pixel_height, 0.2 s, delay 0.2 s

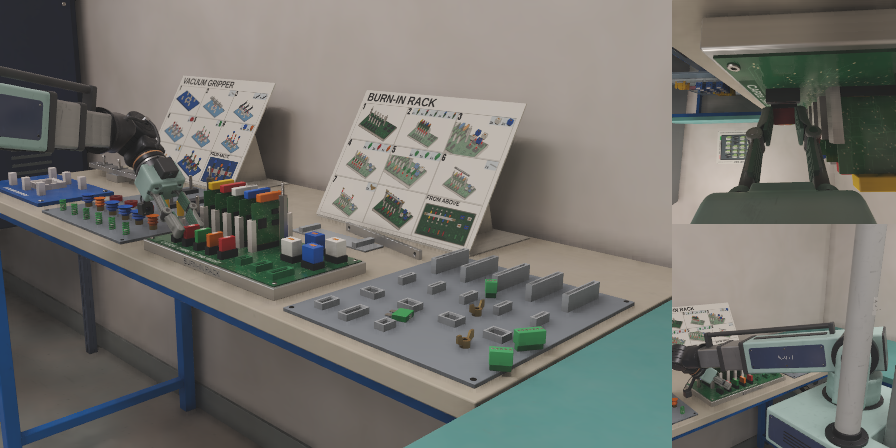R -267 342 1318, 53 64 -56, 72 1 69, 28. Base. Camera 390, 0 25 97, 100 0 0

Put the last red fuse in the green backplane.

R185223051500500500515 B500500500
